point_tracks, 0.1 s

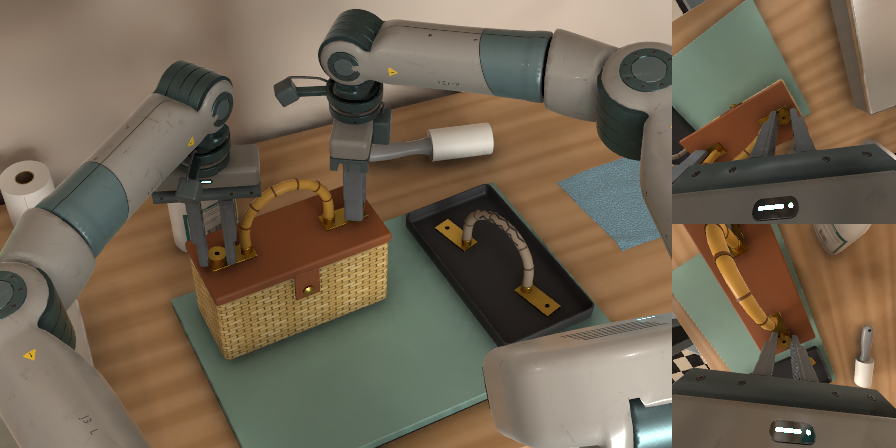R 26 -29 1430, 2 69 73, 13 -72 68, 24. L -154 37 1373, 2 69 73, -100 7 -4, 23. Base. Camera 2018, -2 -69 -73
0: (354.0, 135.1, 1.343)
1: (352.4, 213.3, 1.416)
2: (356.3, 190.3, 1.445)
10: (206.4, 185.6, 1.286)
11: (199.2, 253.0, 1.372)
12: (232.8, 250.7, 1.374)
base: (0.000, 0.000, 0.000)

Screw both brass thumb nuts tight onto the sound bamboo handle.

0: (353.5, 135.0, 1.343)
1: (360.2, 216.8, 1.411)
2: (347.8, 187.0, 1.450)
10: (206.4, 185.4, 1.285)
11: (195.8, 259.7, 1.364)
12: (237.2, 243.3, 1.382)
